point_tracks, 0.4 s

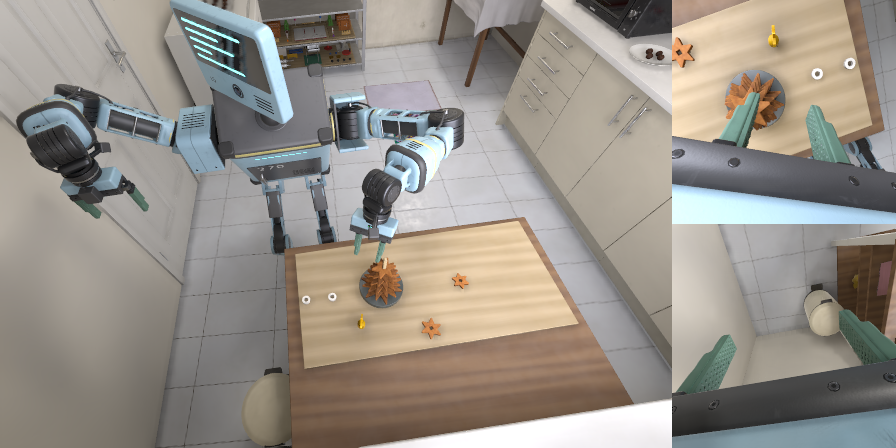R -551 -37 812, 5 57 82, 99 -15 5, 110. L 87 80 868, -10 80 59, -91 -31 26, 51. Base. Camera 1769, -5 -57 -82
0: (86.8, 175.7, 0.714)
1: (92.9, 212.2, 0.809)
2: (144.9, 204.5, 0.816)
10: (374.3, 216.8, 0.796)
11: (354.8, 248.2, 0.877)
12: (379.1, 256.8, 0.858)
base: (0.000, 0.000, 0.000)

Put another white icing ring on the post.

0: (86.9, 175.8, 0.714)
1: (93.0, 212.3, 0.809)
2: (145.0, 204.6, 0.816)
10: (343.7, 234.7, 0.842)
11: (332.5, 267.6, 0.913)
12: (353.9, 269.5, 0.906)
